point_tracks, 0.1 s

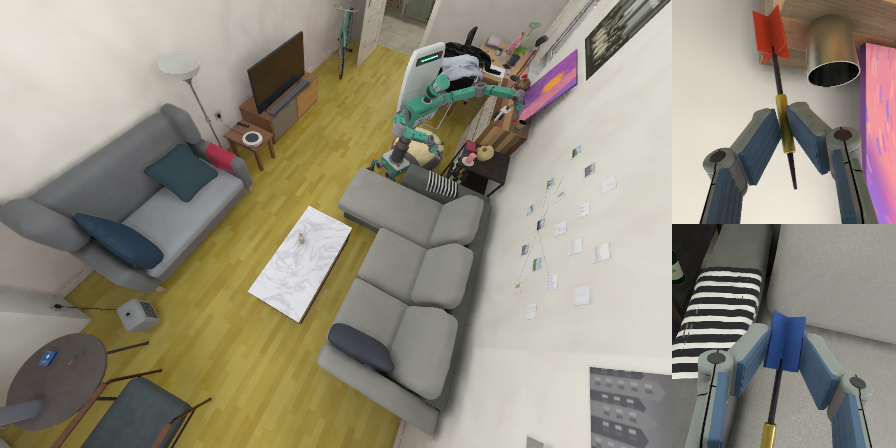R 982 -633 2124, 66 62 42, -46 77 -44, 20. L 1789 -1076 2192, 59 44 67, 1 -84 54, 8. Base. Camera 2538, 8 -45 -89
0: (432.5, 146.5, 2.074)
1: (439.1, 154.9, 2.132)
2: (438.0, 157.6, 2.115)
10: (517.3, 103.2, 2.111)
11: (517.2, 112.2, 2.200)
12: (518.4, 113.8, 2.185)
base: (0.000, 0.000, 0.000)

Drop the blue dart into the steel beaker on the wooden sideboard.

0: (432.5, 146.5, 2.074)
1: (438.8, 155.5, 2.128)
2: (438.3, 156.9, 2.119)
10: (518.5, 103.2, 2.112)
11: (518.8, 112.2, 2.198)
12: (519.4, 113.5, 2.189)
